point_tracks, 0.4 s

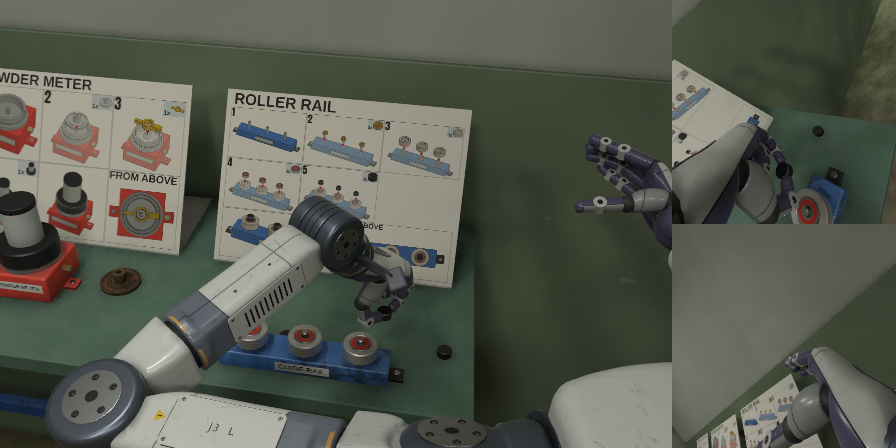R 338 -66 918, -94 -24 25, 35 -75 56, 96, tips 15 -12 123, 21 106 124, 4 106 125, -13 107 122, -28 104 102. L 69 134 1003, -2 82 58, -72 39 -58, 8, tips 18 -30 107, 18 -62 108, 7 -44 63, -10 -41 57, -22 -42 51. Base. Camera 1640, 2 -82 -57
0: (686.2, 194.0, 0.888)
1: (583.7, 205.2, 0.885)
2: (595.8, 142.8, 0.950)
3: (0.015, -0.012, 0.123)
4: (0.021, 0.106, 0.124)
5: (0.004, 0.106, 0.125)
6: (-0.013, 0.107, 0.122)
7: (-0.028, 0.104, 0.102)
10: (388.0, 249.7, 0.934)
11: (375.8, 319.9, 0.995)
12: (388.9, 310.9, 1.011)
13: (0.018, -0.030, 0.107)
14: (0.018, -0.062, 0.108)
15: (0.007, -0.044, 0.063)
16: (-0.010, -0.041, 0.057)
17: (-0.022, -0.042, 0.051)
base: (0.000, 0.000, 0.000)

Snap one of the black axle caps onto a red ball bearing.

0: (686.1, 194.0, 0.888)
1: (583.5, 205.2, 0.885)
2: (595.7, 142.8, 0.950)
10: (363.9, 264.3, 0.911)
11: (355.5, 334.3, 0.974)
12: (365.4, 327.5, 0.986)
13: (0.019, -0.045, 0.100)
14: (0.021, -0.047, 0.100)
15: (0.007, -0.045, 0.062)
16: (-0.010, -0.043, 0.055)
17: (-0.021, -0.042, 0.051)
